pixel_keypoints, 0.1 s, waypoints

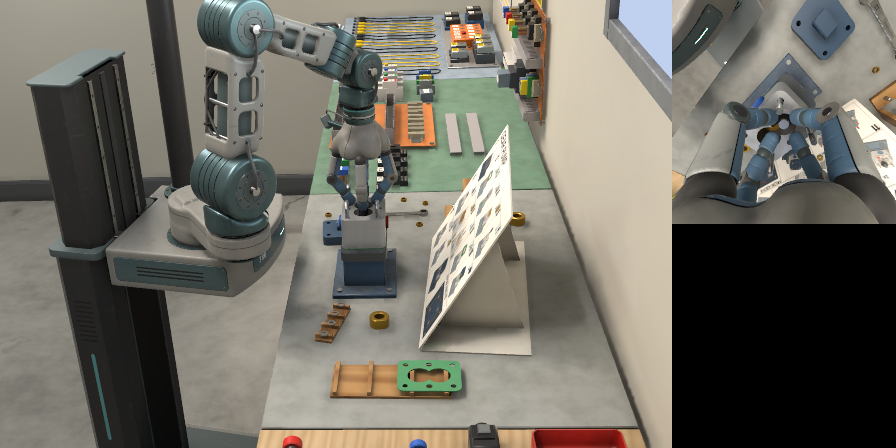R 53 -53 1788, 6 89 45, 100 -2 -8, 29, tips 0 -24 157, 24 0 158, 0 24 158, -24 0 157. Base. Camera 1713, -5 -90 -44

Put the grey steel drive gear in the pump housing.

R523363497512450497540449497t500495500i504500500m500505500r496500500 B500500500
